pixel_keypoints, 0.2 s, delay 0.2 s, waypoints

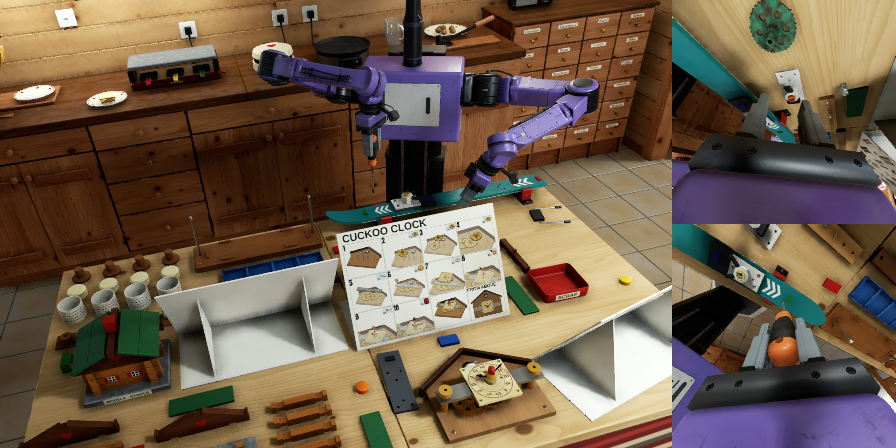R 109 -227 1706, 6 82 57, -57 50 -65, 33. L 392 -77 1720, -36 67 65, -34 55 -76, 42. Base. Camera 1078, -6 -82 -57

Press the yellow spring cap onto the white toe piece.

R534332500536384494533388506 L685427473668486463661469466 B500500500
